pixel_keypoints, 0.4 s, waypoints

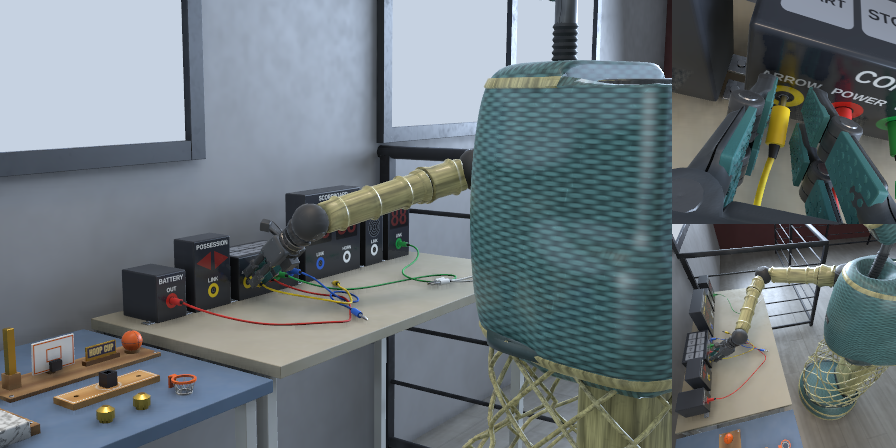R -193 125 2140, -58 56 59, 65 -12 75, 23. Base. Camera 515, 0 -99 -15

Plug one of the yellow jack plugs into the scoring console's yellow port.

R454538494420579494432575494
